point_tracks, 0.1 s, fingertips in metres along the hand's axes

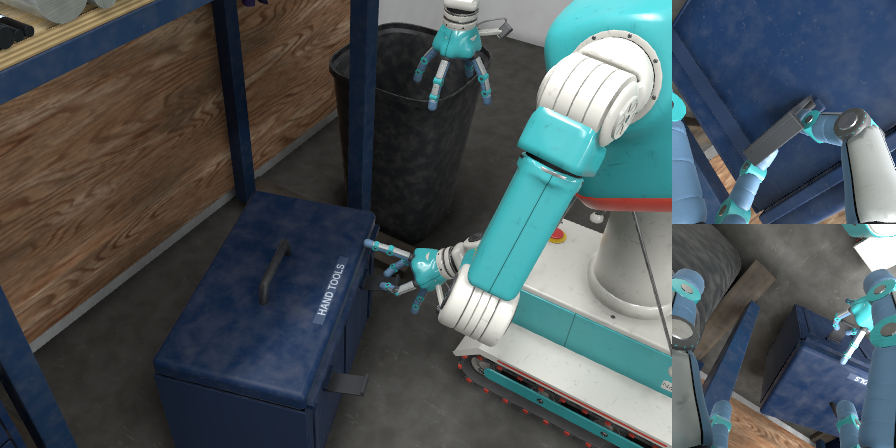R 217 -256 1271, 0 75 66, -58 54 -61, 126, tips 0 -73 123, 72 0 123, 0 72 123, -72 0 123. L 103 110 1352, -80 26 54, -28 64 -72, 19, tips 0 16 123, 94 0 110, 0 -16 123, -97 0 108. Camera 1188, 0 -75 -66
0: (458.1, 26.2, 1.191)
1: (468.4, 70.7, 1.315)
2: (431.6, 103.5, 1.226)
3 thumb: (0.000, -0.073, 0.123)
4 index: (0.072, 0.000, 0.123)
5 middle: (0.000, 0.072, 0.123)
6 ring: (-0.072, 0.000, 0.123)
10: (439.7, 264.5, 1.288)
11: (384.3, 285.2, 1.338)
12: (388.6, 271.7, 1.366)
13 thumb: (0.000, 0.016, 0.123)
14 index: (0.094, 0.000, 0.110)
15 middle: (0.000, -0.016, 0.123)
16 ring: (-0.097, 0.000, 0.108)

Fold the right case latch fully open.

0: (458.0, 26.2, 1.191)
1: (468.2, 70.7, 1.315)
2: (431.4, 103.5, 1.226)
10: (439.7, 266.0, 1.289)
11: (384.6, 287.3, 1.340)
12: (389.2, 273.2, 1.369)
13 thumb: (0.000, 0.016, 0.124)
14 index: (0.097, 0.000, 0.108)
15 middle: (0.000, -0.018, 0.124)
16 ring: (-0.097, 0.000, 0.107)
